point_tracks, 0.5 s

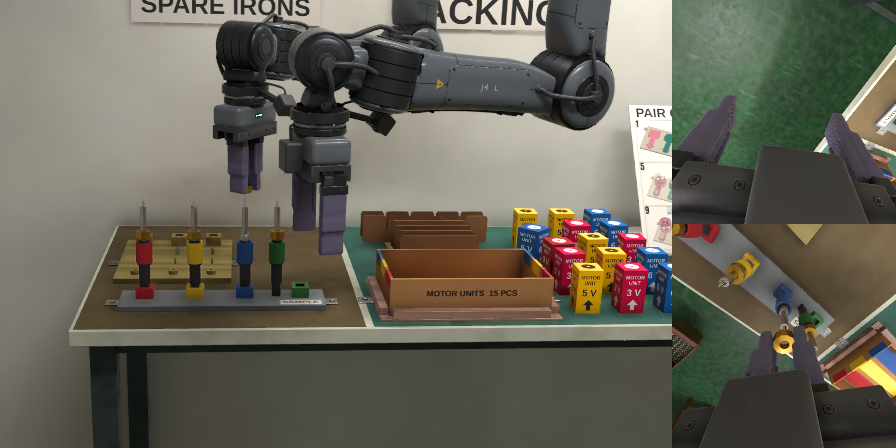R -139 -62 1453, -3 96 27, 54 -22 81, 21. L -23 10 1159, -3 96 27, -33 -26 91, 94. Base. Camera 528, 3 -96 -27
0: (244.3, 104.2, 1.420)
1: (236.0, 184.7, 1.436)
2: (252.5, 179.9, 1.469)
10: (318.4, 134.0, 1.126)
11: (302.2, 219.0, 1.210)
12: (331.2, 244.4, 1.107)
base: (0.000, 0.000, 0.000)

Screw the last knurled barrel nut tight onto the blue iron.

0: (244.4, 122.7, 1.428)
1: (237.5, 202.1, 1.447)
2: (251.2, 197.7, 1.475)
10: (318.5, 134.0, 1.126)
11: (302.3, 219.0, 1.210)
12: (331.3, 244.4, 1.107)
